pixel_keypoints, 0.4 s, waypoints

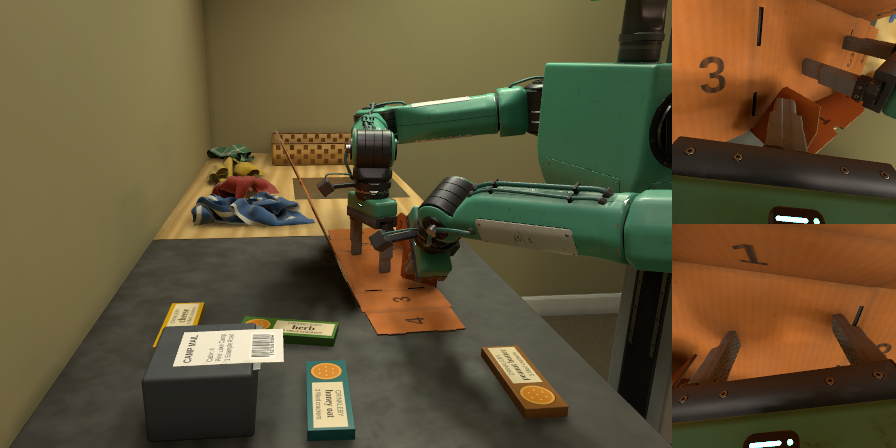R 65 64 1090, -1 96 28, -44 -25 86, 99. L 131 73 972, -14 45 88, -8 -89 44, 0. Base. Camera 382, 0 -96 -28

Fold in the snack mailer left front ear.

R535468504551573501518544505 L598513524577549521579565521 B500500500
